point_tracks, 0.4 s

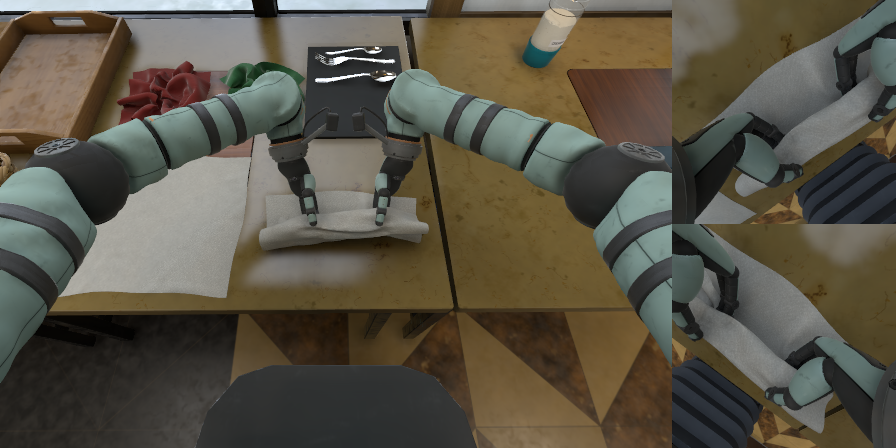R 73 -2 560, -20 94 -29, 0 30 95, 12, tips 13 22 105, 18 47 106, 4 45 105. L -39 -1 563, 23 93 -29, 0 -30 -95, 21, tips 13 -21 104, 18 -53 105, 3 -56 105. Base. Head 0 52. Camera 542, 0 -46 -89
0: (388.4, 159.7, 0.595)
1: (379.0, 219.1, 0.545)
2: (376.8, 224.6, 0.575)
3: (0.013, 0.022, 0.105)
4: (0.018, 0.047, 0.106)
5: (0.004, 0.045, 0.105)
10: (298.4, 160.9, 0.598)
11: (311.4, 218.5, 0.543)
12: (313.0, 225.7, 0.582)
13: (0.013, -0.021, 0.104)
14: (0.018, -0.053, 0.105)
15: (0.003, -0.056, 0.105)
base: (0.000, 0.000, 0.000)
head: (0.001, 0.899)

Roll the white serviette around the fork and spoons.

0: (388.5, 159.1, 0.593)
1: (378.7, 219.5, 0.548)
2: (377.2, 223.2, 0.568)
3: (0.014, 0.036, 0.101)
4: (0.017, 0.037, 0.102)
5: (0.004, 0.042, 0.104)
10: (297.1, 155.8, 0.593)
11: (310.1, 213.5, 0.537)
12: (312.1, 222.0, 0.586)
13: (0.013, -0.018, 0.105)
14: (0.018, -0.061, 0.105)
15: (0.003, -0.060, 0.105)
